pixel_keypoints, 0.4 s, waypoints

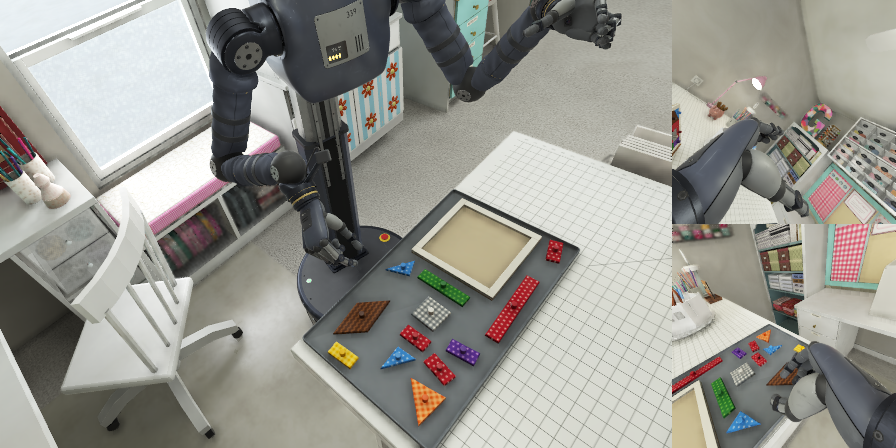R 37 60 868, 78 53 34, -24 74 -62, 15, tips 15 26 124, 15 69 126, 6 43 74, -10 40 66, -21 39 59. L 386 -332 717, -66 59 -47, -68 -20 70, 96, tips 15 12 123, 21 -106 124, 4 -106 125, -13 -107 122, -28 -104 102. Camera 794, -14 -66 -74

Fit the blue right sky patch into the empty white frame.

R519505561563537560560560557t500500500i499499500m500500500r500500500l500500500 L752169500692212500765198500
